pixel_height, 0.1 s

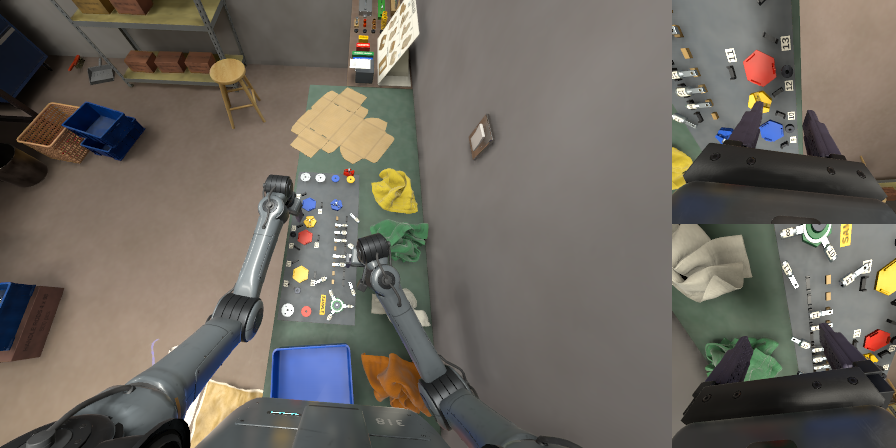R 94 766 149, 0 100 0, -100 0 7, 94. L -170 792 343, 0 100 -1, -94 0 34, 57. Base. Camera 926, 0 93 36, 100 0 0

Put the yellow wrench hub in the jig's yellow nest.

R362264153500500500500 L303213118501508500500
